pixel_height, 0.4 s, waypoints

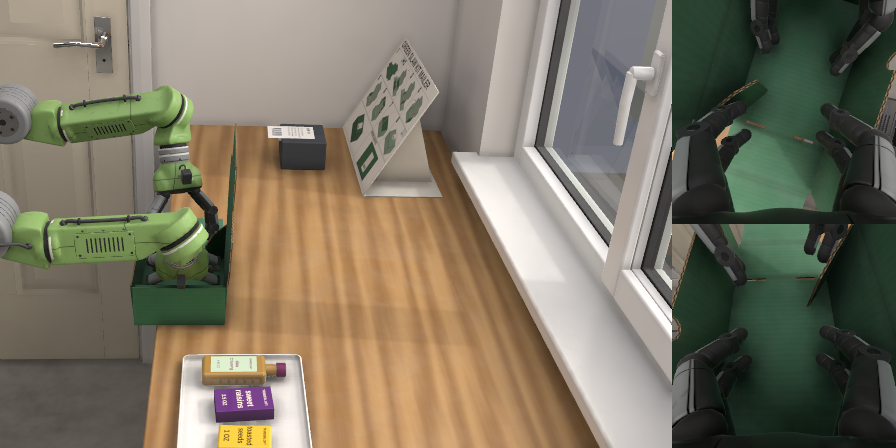R -223 925 1500, -7 74 67, 100 0 10, 80, tips 18 -48 147, 18 48 147, -18 47 146, -18 -49 146. L -238 895 1605, 16 92 -36, -93 2 -38, 81, tips 19 48 146, 18 -49 147, -18 -48 146, -18 48 146. Base. Camera 954, 3 47 88, 100 -7 0

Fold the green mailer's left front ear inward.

R182283016500500500501t500500499i500500500m500507501r500504501 L168199113486508489499t500500500i500501500m500499500r500500500 B500500500
